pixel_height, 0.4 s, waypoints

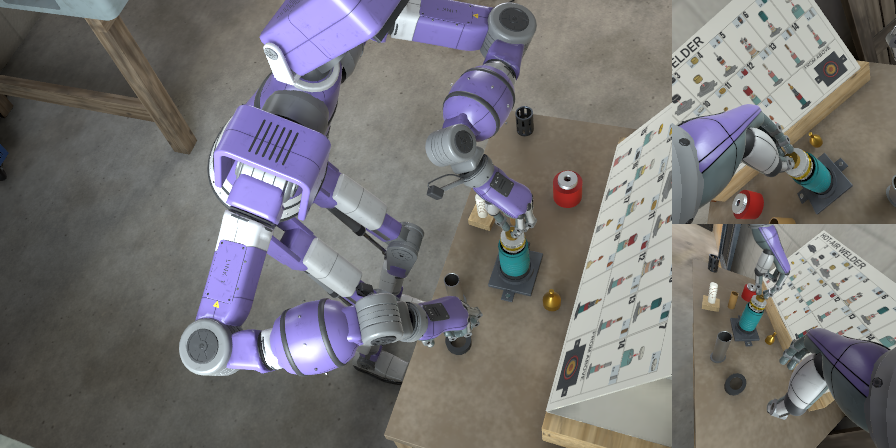R -116 1344 607, 1 100 0, 92 0 40, 58, tips 15 10 124, 24 84 126, 6 83 125, -10 40 66. L 18 1352 813, 3 100 -1, -86 3 50, 6, tips 15 -37 125, 24 -57 126, 6 -57 125, -10 -41 66. Base. Camera 1527, -20 82 53, 97 23 0

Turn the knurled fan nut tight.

R447331183500499500500t500500500i500500500m500500500r500500499 L511230162500523500499t500500500i500501499m500501499r500500500 B500499500
